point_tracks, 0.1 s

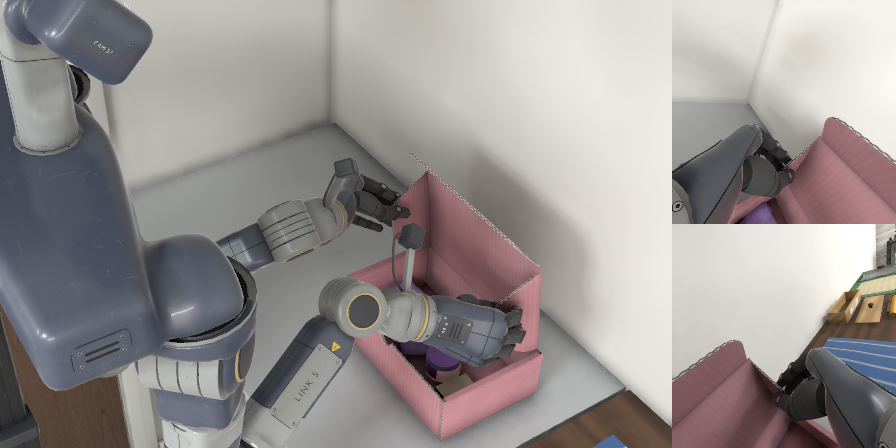R 222 116 1412, 51 -6 86, 81 38 -46, 0, tips 17 41 124, 21 57 126, 4 54 125, -13 52 120, -28 53 109. L 93 -21 1571, 84 25 48, 23 63 -74, 0, tips 17 -40 124, 21 -56 127, 4 -53 125, -13 -49 121, -28 -50 109. Base. Camera 1183, 1 -77 -64
0: (465.9, 323.7, 1.309)
1: (496.5, 307.9, 1.416)
2: (509.8, 314.2, 1.407)
3: (0.017, 0.041, 0.124)
4: (0.021, 0.057, 0.126)
5: (0.004, 0.054, 0.125)
6: (-0.013, 0.052, 0.120)
7: (-0.028, 0.053, 0.109)
10: (329.8, 186.5, 1.513)
11: (400.6, 212.6, 1.563)
12: (396.9, 204.1, 1.578)
13: (0.017, -0.040, 0.124)
14: (0.021, -0.056, 0.127)
15: (0.004, -0.053, 0.125)
16: (-0.013, -0.049, 0.121)
17: (-0.028, -0.050, 0.109)
base: (0.000, 0.000, 0.000)

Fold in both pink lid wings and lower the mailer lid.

0: (465.4, 322.2, 1.312)
1: (495.8, 306.6, 1.419)
2: (509.2, 312.9, 1.410)
3: (0.016, 0.052, 0.120)
4: (0.021, 0.047, 0.122)
5: (0.004, 0.052, 0.124)
10: (331.9, 189.0, 1.509)
11: (402.9, 215.7, 1.559)
12: (399.2, 207.1, 1.574)
13: (0.016, -0.053, 0.119)
14: (0.020, -0.042, 0.122)
15: (0.004, -0.051, 0.124)
16: (-0.013, -0.050, 0.121)
